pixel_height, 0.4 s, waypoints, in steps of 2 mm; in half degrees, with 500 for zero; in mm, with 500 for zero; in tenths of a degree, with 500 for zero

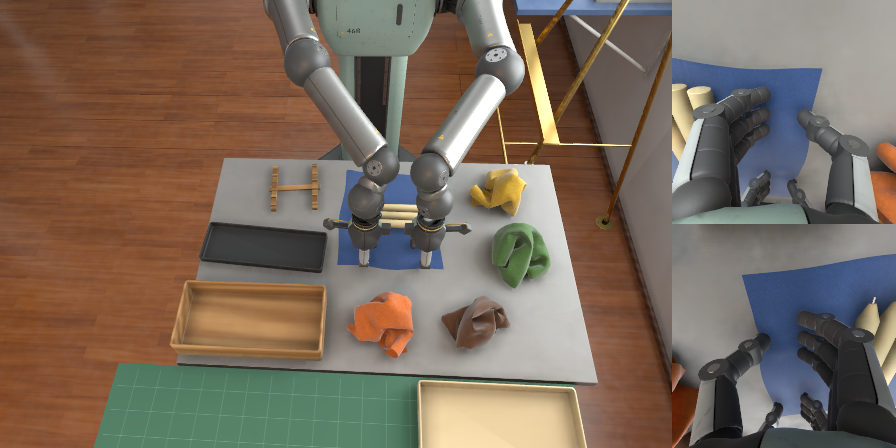R 33 1072 609, 0 100 5, 7 -5 100, 29, tips 0 -24 144, 23 22 146, 0 23 147, -23 22 146. L 176 1072 600, 1 100 3, -7 3 -100, 29, tips 0 24 144, 23 -23 146, 0 -23 146, -23 -23 146. Base. Camera 1870, -3 84 54, 100 4 0

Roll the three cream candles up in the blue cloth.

R364249398501500500494t500503501i500497500m500496500r500497500 L422251398501500500498t500499500i500502500m500502500r500502500 B500501500
